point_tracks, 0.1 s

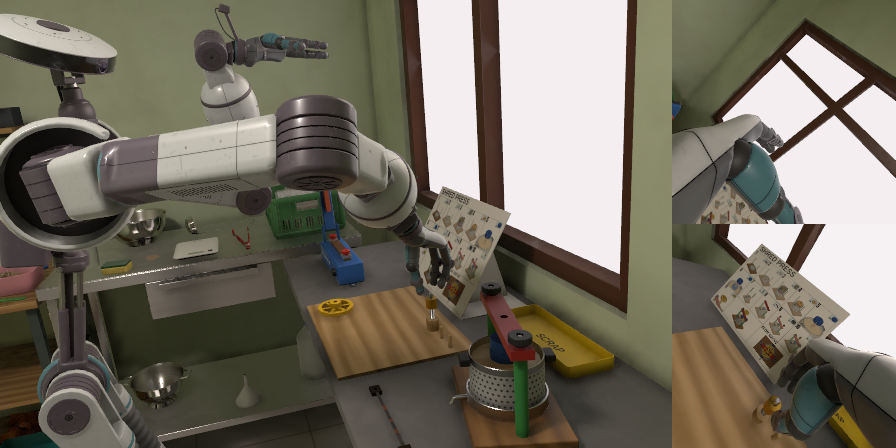R 226 144 1300, 11 96 26, 79 -25 56, 38, tips 21 29 153, 34 87 154, 9 87 155. L -64 -449 1359, 93 16 -33, -36 25 -90, 119, tips 21 14 152, 30 -130 154, 6 -130 154. Base. Camera 631, -11 -96 -26
0: (424.4, 235.3, 1.268)
1: (419.5, 285.9, 1.283)
2: (436.0, 278.6, 1.316)
3: (0.021, 0.029, 0.153)
4: (0.034, 0.087, 0.154)
5: (0.009, 0.087, 0.155)
10: (267.9, 44.6, 1.398)
11: (298.3, 45.7, 1.297)
12: (320.3, 48.1, 1.421)
13: (0.021, 0.014, 0.152)
14: (0.030, -0.130, 0.154)
15: (0.006, -0.130, 0.154)
base: (0.000, 0.000, 0.000)

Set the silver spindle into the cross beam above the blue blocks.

0: (424.5, 243.5, 1.280)
1: (419.7, 293.6, 1.295)
2: (436.1, 286.1, 1.327)
3: (0.021, 0.029, 0.154)
10: (268.0, 44.5, 1.399)
11: (298.4, 45.6, 1.297)
12: (320.4, 47.9, 1.422)
13: (0.021, 0.013, 0.152)
